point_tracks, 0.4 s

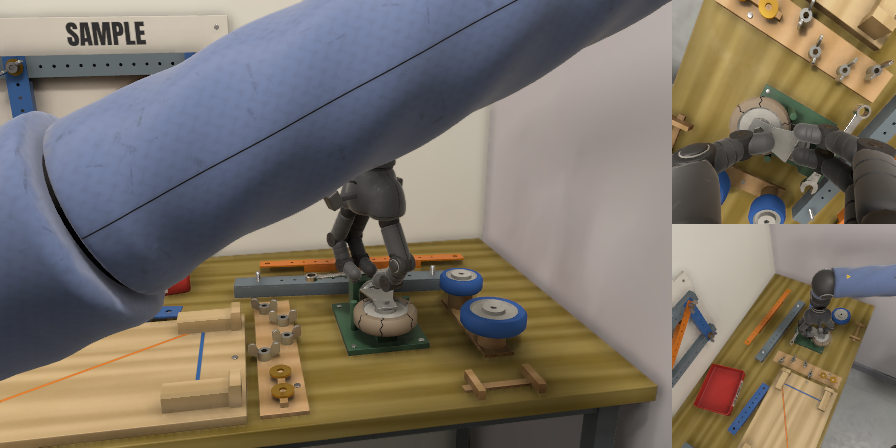R 52 86 877, -1 95 32, -58 -27 77, 20, tips 0 -22 159, 15 20 160, -15 20 160. Base. Camera 434, -2 -95 -30
0: (371.8, 203.6, 0.838)
1: (378.1, 285.3, 0.862)
2: (361.5, 276.1, 0.892)
3: (0.000, -0.022, 0.159)
4: (0.015, 0.020, 0.160)
5: (-0.015, 0.020, 0.160)
base: (0.000, 0.000, 0.000)

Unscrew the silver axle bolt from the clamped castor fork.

0: (382.0, 207.1, 0.821)
1: (380.9, 291.6, 0.840)
2: (381.9, 280.3, 0.877)
5: (-0.015, 0.021, 0.160)
